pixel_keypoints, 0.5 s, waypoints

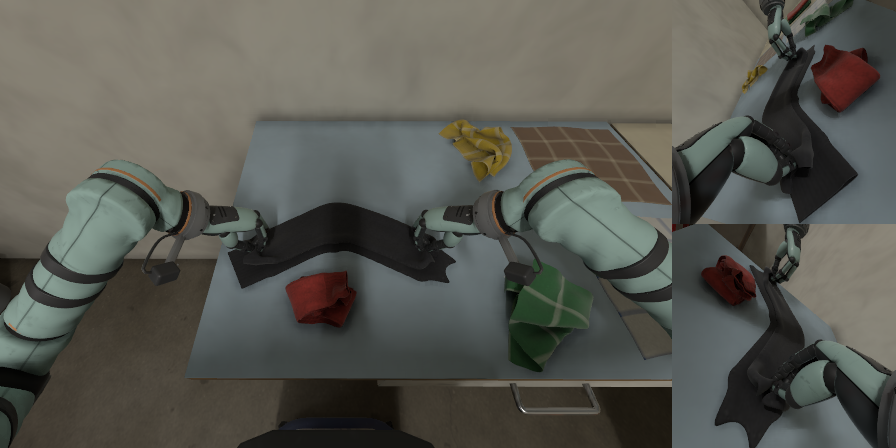R 158 39 473, -2 56 83, -85 -45 28, 0, tips 14 39 102, 19 47 105, 5 46 104. L -143 40 473, 3 57 82, -85 45 -28, 0, tips 13 -38 102, 19 -47 105, 5 -46 104. Base. Head 0 38. Camera 567, 0 -58 -82

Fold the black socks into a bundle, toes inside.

R615488514595551511584543511t503523486i497480489m499493496 L393488511412553509423545509t504476486i497520490m499509495 B500500500 E501500
